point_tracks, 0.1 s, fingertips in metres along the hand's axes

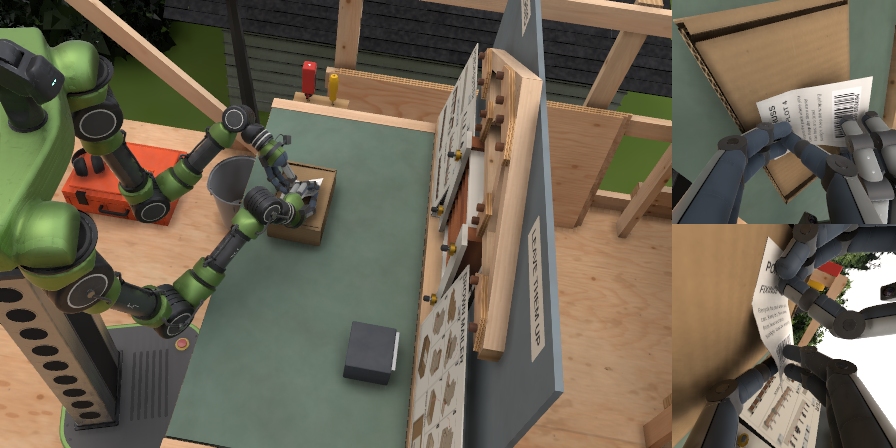R -63 -91 1742, 42 -48 77, -29 -88 -39, 0, tips 0 -10 146, 12 7 146, -12 7 146. L -136 -102 1777, 33 76 56, 74 16 -65, 0, tips 0 5 145, 12 -1 145, -12 -3 144. Base. Camera 1472, 6 -60 -80
0: (291.5, 210.3, 1.650)
1: (313.2, 193.3, 1.746)
2: (311.0, 186.8, 1.738)
3 thumb: (0.000, -0.010, 0.146)
4 index: (0.012, 0.007, 0.146)
5 middle: (-0.012, 0.007, 0.146)
10: (270.4, 151.7, 1.709)
11: (289.2, 187.3, 1.770)
12: (284.3, 186.4, 1.783)
13 thumb: (0.000, 0.005, 0.145)
14 index: (0.012, -0.001, 0.145)
15 middle: (-0.012, -0.003, 0.144)
base: (0.000, 0.000, 0.000)

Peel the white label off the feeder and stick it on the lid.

0: (292.0, 209.3, 1.646)
1: (313.6, 192.7, 1.743)
2: (311.4, 185.8, 1.734)
3 thumb: (0.000, -0.011, 0.146)
4 index: (0.012, 0.009, 0.146)
5 middle: (-0.012, 0.008, 0.146)
10: (270.9, 152.7, 1.712)
11: (289.6, 188.2, 1.773)
12: (284.6, 187.3, 1.787)
13 thumb: (0.000, 0.002, 0.144)
14 index: (0.012, -0.002, 0.145)
15 middle: (-0.012, -0.006, 0.145)
